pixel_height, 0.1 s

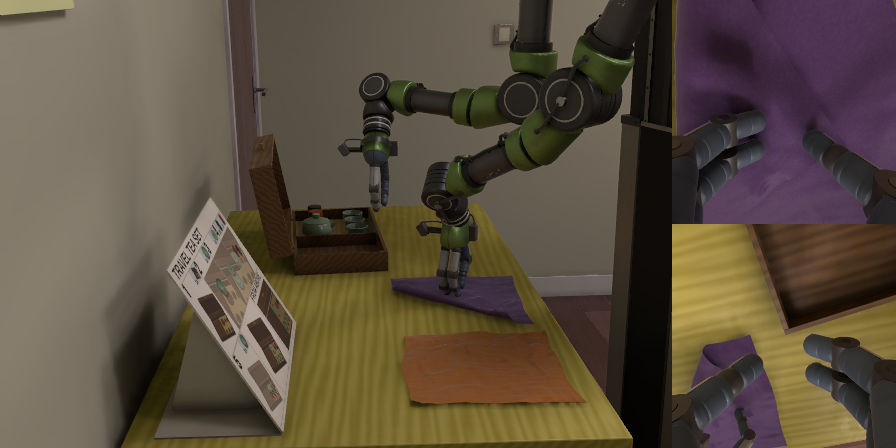R 76 459 1774, 0 100 0, 17 0 98, 29, tips 0 -24 145, 12 22 147, -12 23 147. L 229 602 1621, 0 100 0, 51 0 86, 26, tips 0 22 145, 12 -21 146, -12 -21 146. Base. Camera 619, -1 27 96, 100 3 0

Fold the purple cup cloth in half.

Rt500500500i500500500m500500500 L456285016500500500492t500496500i500504500m500505500 B500500500
